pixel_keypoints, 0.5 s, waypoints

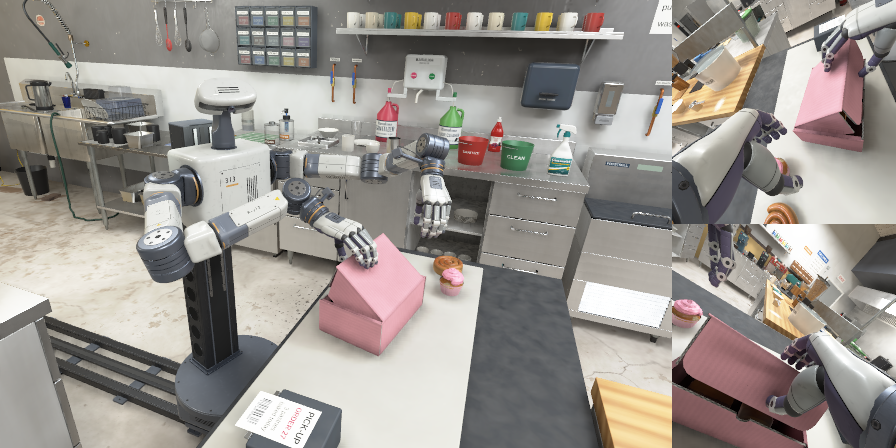R 56 90 978, 34 93 17, 77 -17 -62, 60, tips 16 11 125, 21 86 126, 4 85 125, -12 83 122, -28 85 109. L 230 6 1100, -17 91 37, -11 -39 91, 68, tips 15 -5 124, 21 -88 126, 4 -88 126, -12 -89 122, -27 -90 109. Camera 1484, 3 -92 -39

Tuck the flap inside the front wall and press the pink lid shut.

R504488505510560499535554503t500502500i500499500m500500500r500500500l500501500 L595439500579493503590513496t500500500i500500500m500500500r500500500l500500500
